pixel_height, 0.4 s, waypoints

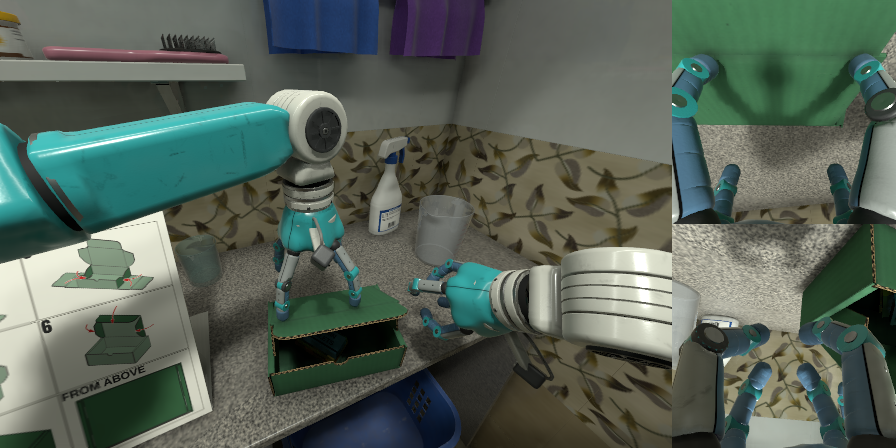R 143 285 274, -31 67 68, -90 -44 2, 35, tips 0 -24 123, 24 0 123, 0 24 123, -24 0 124. L -32 257 279, 0 100 0, -53 0 -85, 119, tips 0 67 124, 67 0 123, 0 -66 123, -66 0 124. Base. Head -12 30. Camera 401, 0 50 87, 100 0 0

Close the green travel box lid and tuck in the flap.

R430296117500500500499t500500500i501500500m500500500r500500500 L314285137500500500497t500497497i500500500m500500500r500500500 B500500500
